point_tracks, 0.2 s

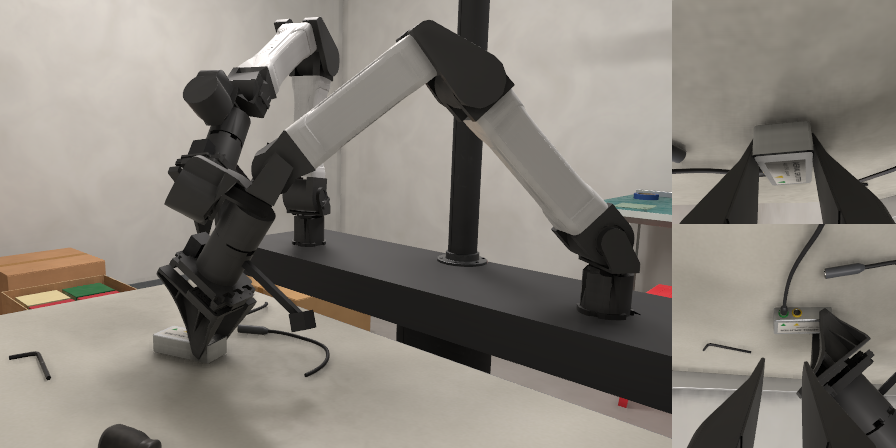R -182 20 890, -19 86 -47, 90 -4 -44, 30. L -162 156 773, -51 77 38, -44 14 -89, 41. Camera 1100, 1 -99 -16
0: (234.5, 170.4, 0.946)
1: (199.1, 236.9, 0.901)
2: (226.4, 235.8, 0.878)
10: (251.7, 274.5, 0.727)
11: (194.0, 351.3, 0.746)
12: (223.9, 336.0, 0.800)

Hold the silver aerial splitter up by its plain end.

0: (234.5, 169.5, 0.948)
1: (198.9, 236.0, 0.903)
2: (226.1, 235.1, 0.881)
10: (251.7, 274.5, 0.727)
11: (196.6, 349.9, 0.750)
12: (221.6, 337.2, 0.795)
